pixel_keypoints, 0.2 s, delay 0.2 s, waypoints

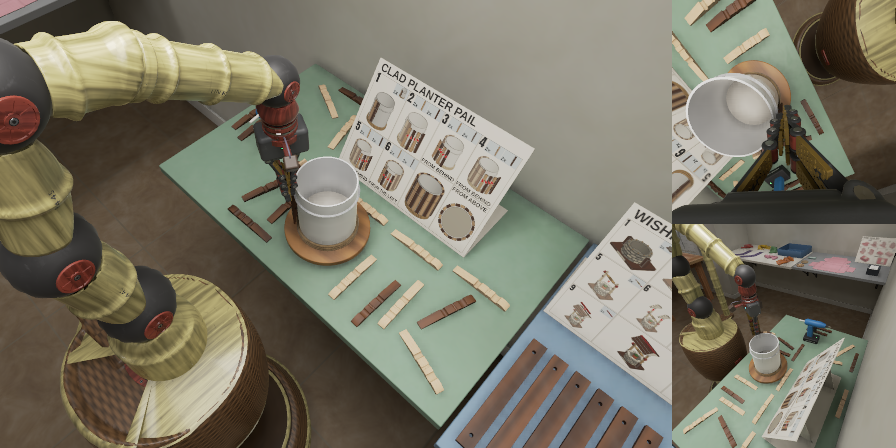R -100 -75 1004, 0 56 83, -95 26 -18, 0. Base. Camera 1001, 0 -55 -83

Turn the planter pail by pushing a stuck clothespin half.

R446382505455440504446443505 B500500500
